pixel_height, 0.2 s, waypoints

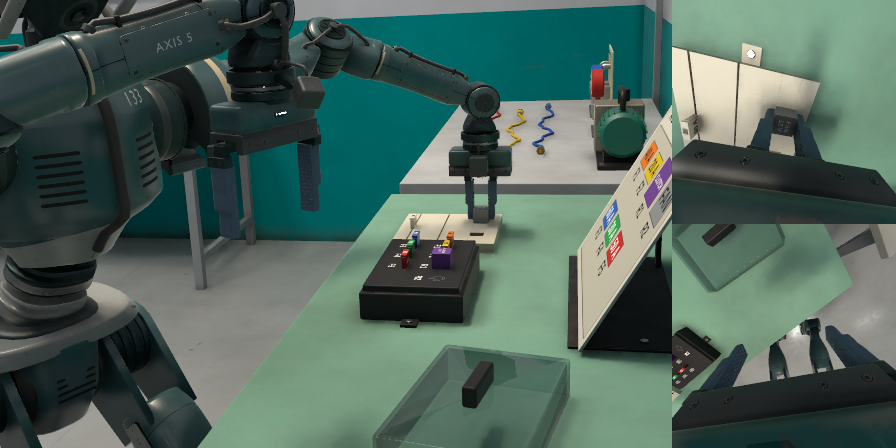R -82 243 929, 0 100 0, -65 0 -76, 110. L 245 449 1634, 0 100 0, 97 0 -25, 27. Base. Camera 486, -2 27 96, 100 6 0

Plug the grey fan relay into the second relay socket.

R271211243 L480192074500500500473 B500500500
